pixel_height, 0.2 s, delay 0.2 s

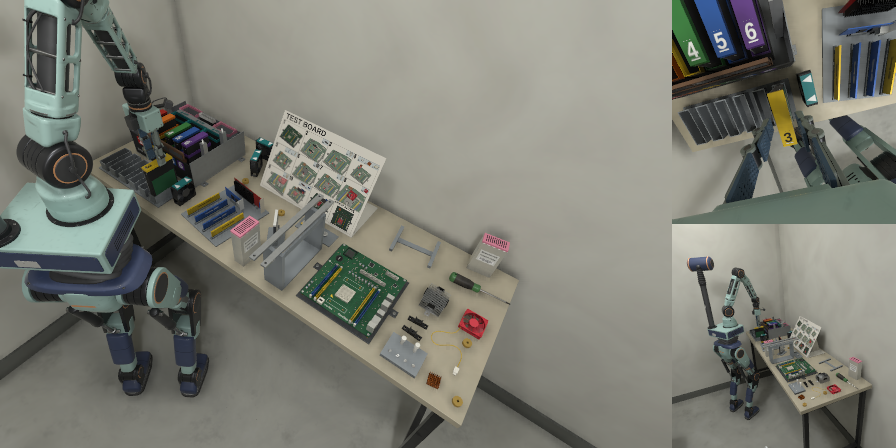R -512 831 1017, 0 100 0, 83 0 -56, 41. Base. Camera 1009, 8 73 68, 99 -11 0

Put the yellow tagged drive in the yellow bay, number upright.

R156161154500500500500 B500500500
